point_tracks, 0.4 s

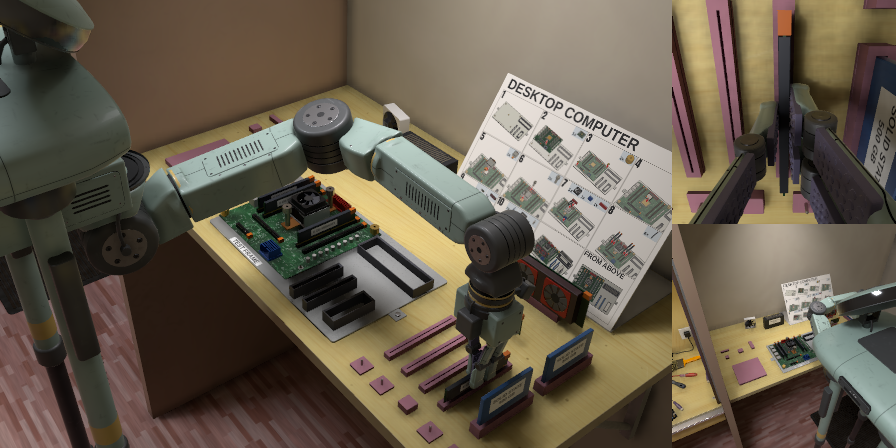R 215 219 1169, 0 80 60, 59 48 -65, 6. Base. Camera 1761, 0 -80 -60
0: (486.9, 310.1, 1.097)
1: (471.4, 363.5, 1.177)
2: (483.8, 374.1, 1.160)
base: (0.000, 0.000, 0.000)

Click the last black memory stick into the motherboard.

0: (477.6, 286.9, 1.099)
1: (464.2, 343.0, 1.177)
2: (473.5, 350.8, 1.164)
